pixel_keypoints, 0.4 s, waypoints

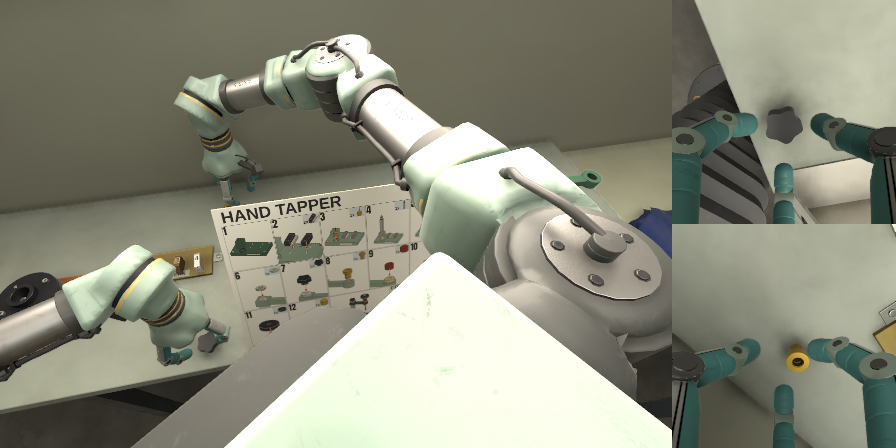R -237 -77 757, 1 58 81, -86 42 -30, 46, tips 0 -31 147, 27 16 147, -27 15 147. L -254 212 591, 0 58 81, -45 -73 52, 51, tips 0 34 147, 29 -17 146, -29 -17 147. Base. Head -42 54. Camera 657, 0 -58 -81

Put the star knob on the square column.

R373406522403451521374469518t500500500i500500500m500500499 L338633500361641500369693500t500500500i500500500m499500500 B500500500 E502500
